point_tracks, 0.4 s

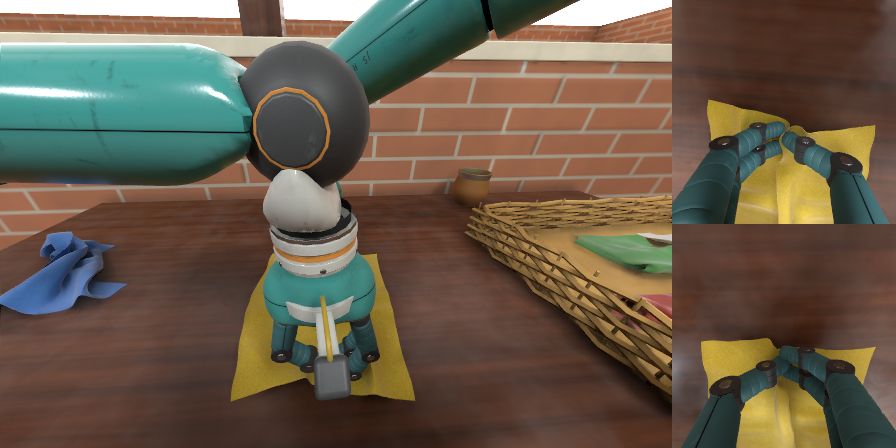R -31 50 411, 4 87 48, 99 -8 7, 0, tips 0 -3 142, 12 3 144, -12 5 145. L -8 149 239, 4 87 49, -99 8 -7, 0, tips 0 6 142, 12 -7 144, -12 -8 145. Base. Head 0 29. Camera 260, 0 -88 -48
0: (312.3, 188.0, 0.353)
1: (312.6, 250.6, 0.411)
2: (323.5, 249.6, 0.412)
3: (0.000, -0.003, 0.142)
4: (0.012, 0.003, 0.144)
5: (-0.012, 0.005, 0.145)
10: (318.6, 278.1, 0.180)
11: (317.7, 364.3, 0.238)
12: (336.4, 361.9, 0.239)
13: (0.000, 0.006, 0.142)
14: (0.012, -0.007, 0.144)
15: (-0.012, -0.008, 0.145)
base: (0.000, 0.000, 0.000)
head: (-0.001, 0.500)

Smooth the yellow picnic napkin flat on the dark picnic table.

0: (313.0, 184.0, 0.350)
1: (308.8, 247.7, 0.407)
2: (326.8, 246.3, 0.410)
3: (0.000, -0.018, 0.146)
4: (0.012, 0.016, 0.146)
5: (-0.012, 0.016, 0.147)
10: (318.3, 281.0, 0.182)
11: (317.1, 366.1, 0.240)
12: (335.6, 363.7, 0.241)
13: (0.000, 0.001, 0.140)
14: (0.012, -0.002, 0.142)
15: (-0.012, -0.002, 0.142)
